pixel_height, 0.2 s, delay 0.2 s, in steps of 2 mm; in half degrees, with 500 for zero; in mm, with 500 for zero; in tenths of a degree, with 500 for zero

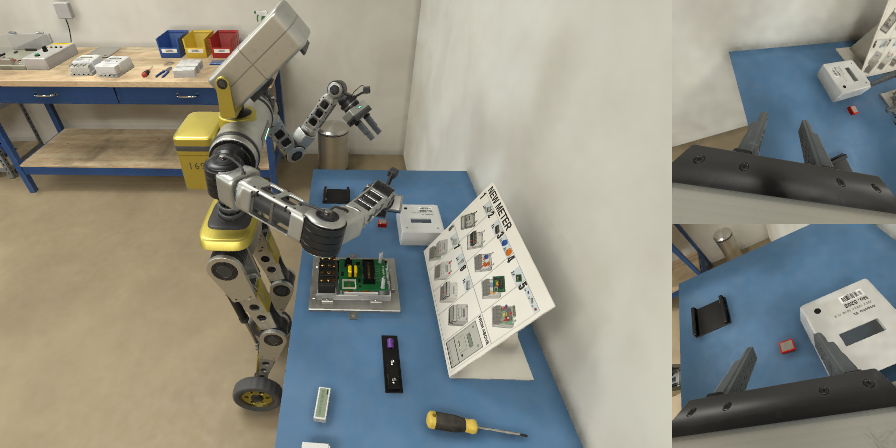R 148 759 1004, 16 72 68, 97 1 -23, 81. L 138 674 1340, 65 65 -40, -52 0 -86, 44. Base. Camera 1737, 0 64 77, 100 0 0

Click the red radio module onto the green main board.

R383212477499501499500 L373133531 B500500500
